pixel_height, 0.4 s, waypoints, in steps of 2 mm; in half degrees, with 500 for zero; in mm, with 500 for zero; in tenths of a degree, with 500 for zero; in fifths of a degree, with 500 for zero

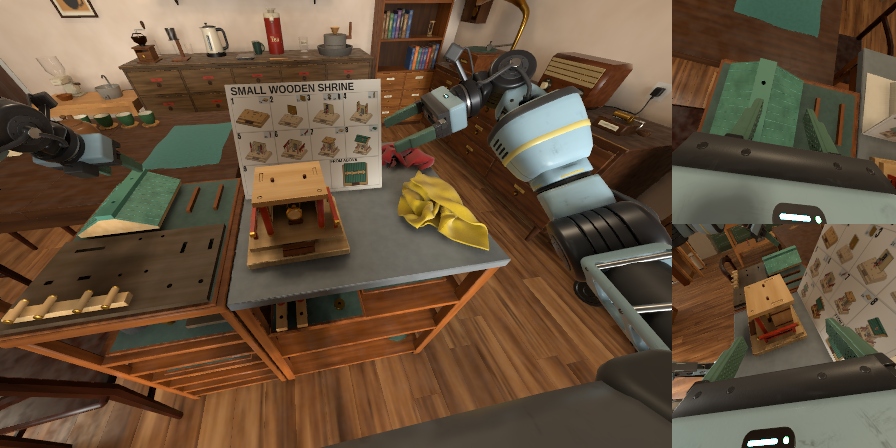R 124 206 468, -90 45 -2, -2 1 100, 110. L -504 287 459, -13 76 64, 98 0 19, 57. Base. Head -10 46. Camera 1233, 0 72 69, 100 0 0

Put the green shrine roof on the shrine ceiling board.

R394131514500501500500 L111175461499500500500 B500500500
